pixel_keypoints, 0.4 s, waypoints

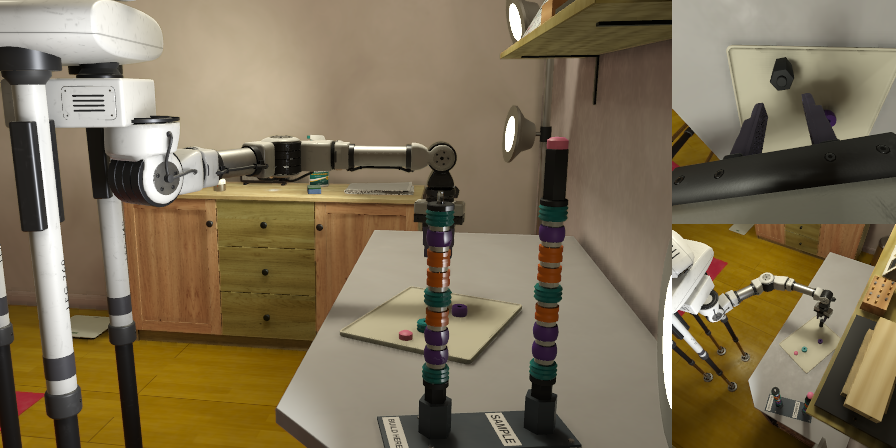R 238 66 1492, 0 98 20, 96 6 -29, 41. Base. Camera 499, -1 -98 -21

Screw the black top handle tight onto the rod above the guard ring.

R602476503587550504613552503 B500500500
